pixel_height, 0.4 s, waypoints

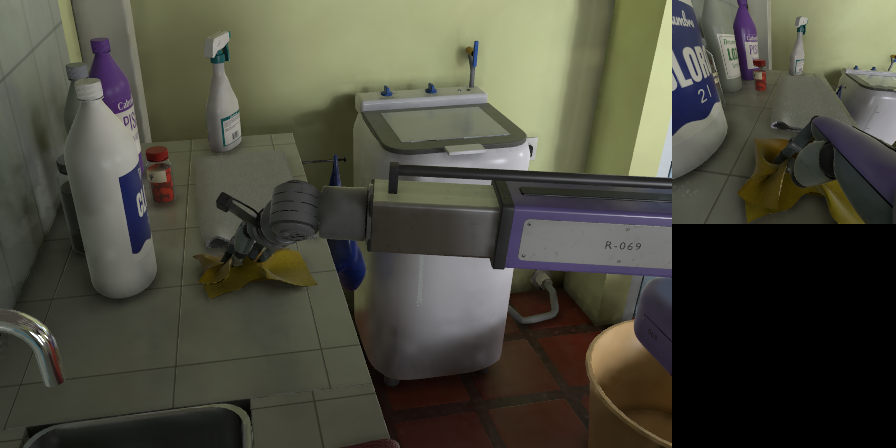R -183 558 907, -57 82 2, 3 -1 100, 0, tips 5 60 115, 22 54 121, 4 80 122, -13 67 120, -28 65 108. Camera 585, -1 47 88, 100 1 0

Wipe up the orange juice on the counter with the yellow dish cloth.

R219273025499500500500t514519488i498480491m500496499r501493498l500500500
